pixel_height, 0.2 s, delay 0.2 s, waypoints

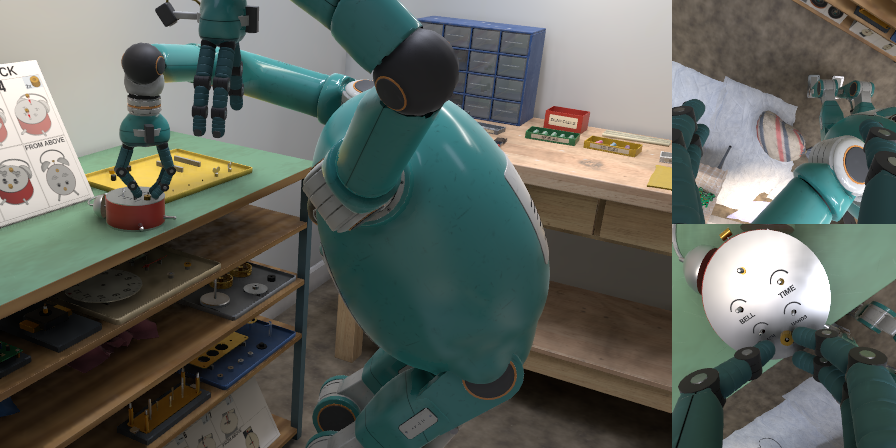R -327 483 1398, -1 100 1, 91 0 42, 14, tips 0 -16 146, 12 15 147, -12 14 147. L -130 231 991, 0 100 0, 11 0 99, 126, tips 0 75 145, 12 -74 147, -12 -74 147. Base. Camera 559, 2 36 93, 100 -6 0

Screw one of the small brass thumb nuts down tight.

R145190072500500500499t500503500i500497500m500498500 L222110328 B500500500
